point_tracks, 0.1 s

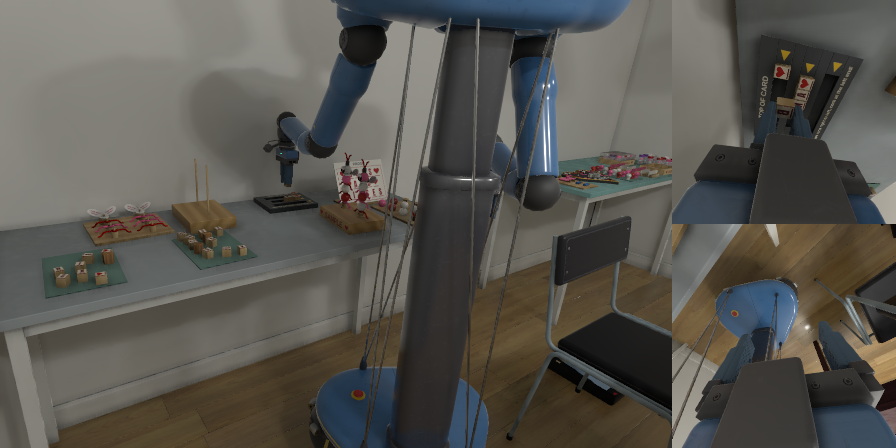R 456 -33 1411, -6 94 34, 99 3 10, 94. L -193 -169 1693, -5 94 32, 54 30 -78, 23. Base. Camera 512, 6 -94 -34
0: (482.5, 176.6, 1.371)
1: (459.0, 212.2, 1.406)
2: (492.9, 213.3, 1.417)
10: (285.9, 148.5, 1.654)
11: (287.9, 180.7, 1.676)
12: (282.9, 178.2, 1.710)
base: (0.000, 0.000, 0.000)

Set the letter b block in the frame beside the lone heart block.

0: (482.5, 176.6, 1.370)
1: (459.0, 212.2, 1.405)
2: (493.0, 213.3, 1.417)
10: (287.0, 153.0, 1.673)
11: (288.6, 184.6, 1.698)
12: (284.4, 182.3, 1.727)
